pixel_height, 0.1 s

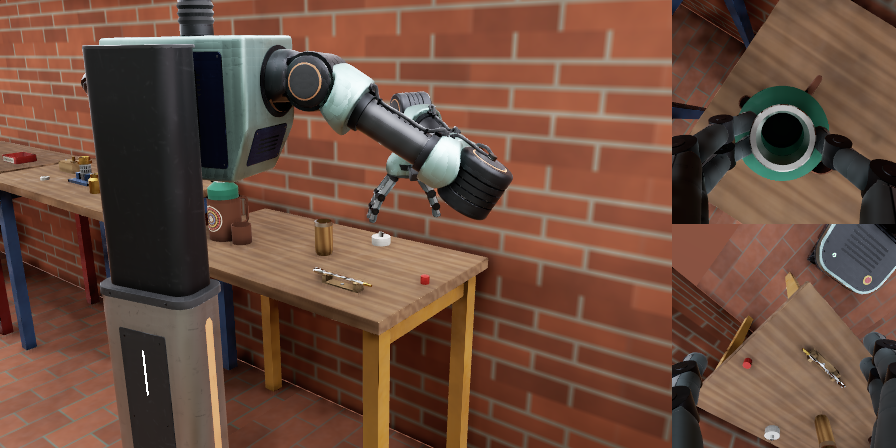R 147 368 1322, -2 99 14, -99 0 -15, 126, tips 0 -75 146, 12 74 147, -12 74 147. L -378 413 1958, 7 91 40, 98 0 -17, 43, tips 0 30 145, 12 -29 146, -12 -30 146. Base. Camera 623, 0 28 96, 100 1 0

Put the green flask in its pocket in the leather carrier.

R403212254 L221175208500500500485t500485496i500511497m500513497
